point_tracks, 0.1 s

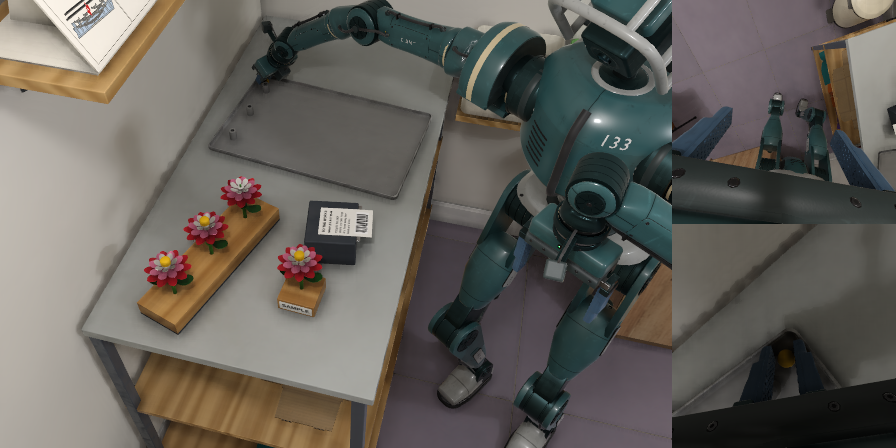R -197 -404 1883, -39 21 90, 72 -53 44, 22. L 310 89 969, 0 65 76, -69 -55 47, 110. Base. Camera 1197, 0 -65 -76
0: (277.0, 57.2, 1.775)
1: (257.4, 79.3, 1.874)
2: (269.3, 72.5, 1.892)
10: (576.5, 231.8, 0.878)
11: (516.6, 259.4, 1.000)
12: (593.6, 314.3, 0.939)
base: (0.000, 0.000, 0.000)

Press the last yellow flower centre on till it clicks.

0: (277.0, 57.2, 1.776)
1: (260.6, 77.5, 1.879)
2: (266.2, 74.3, 1.888)
10: (576.6, 231.9, 0.878)
11: (516.7, 259.6, 1.000)
12: (593.7, 314.5, 0.939)
